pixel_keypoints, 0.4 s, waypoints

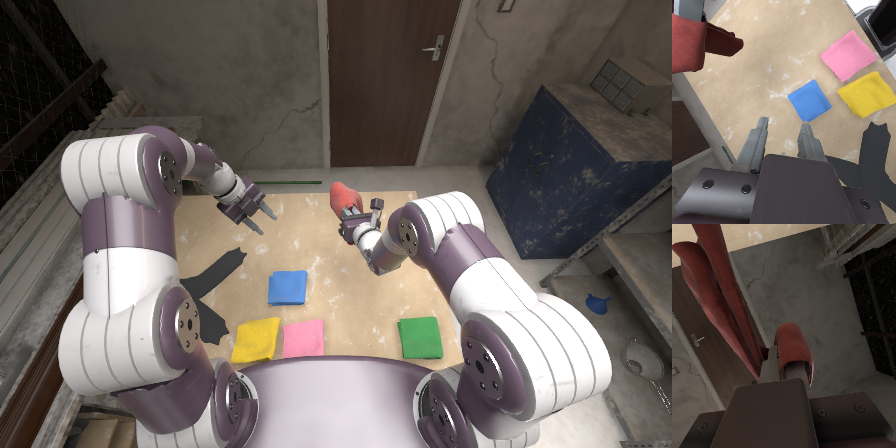R 25 -46 811, -36 -55 75, -93 13 -36, 10. L -184 -4 745, 37 52 77, -64 74 -19, 40. Base. Head 0 52. Camera 1783, 0 -62 -79

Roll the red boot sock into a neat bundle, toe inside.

R522489483506456485499458490 B500500500
